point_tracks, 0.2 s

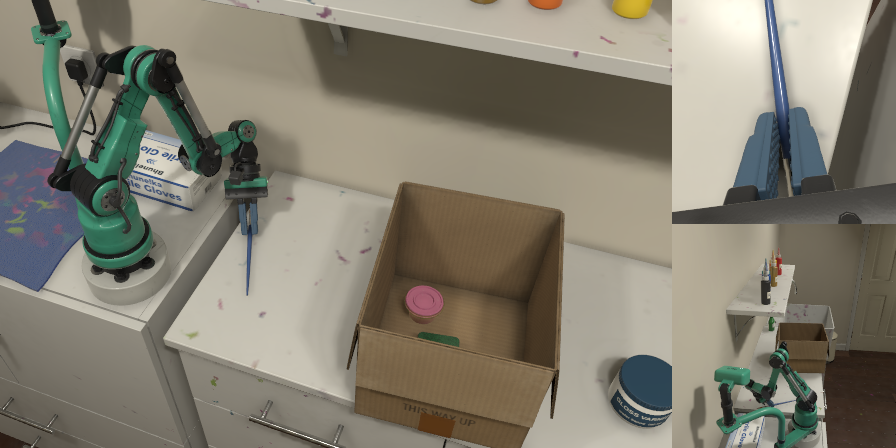R -162 7 1188, 5 98 19, -100 6 -6, 8. Camera 867, 0 -70 -71
0: (243.8, 163.0, 1.166)
1: (255.9, 226.4, 1.189)
2: (241.2, 227.3, 1.187)

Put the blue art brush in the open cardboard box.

0: (248.9, 152.0, 1.141)
1: (259.8, 217.1, 1.164)
2: (248.9, 217.8, 1.163)
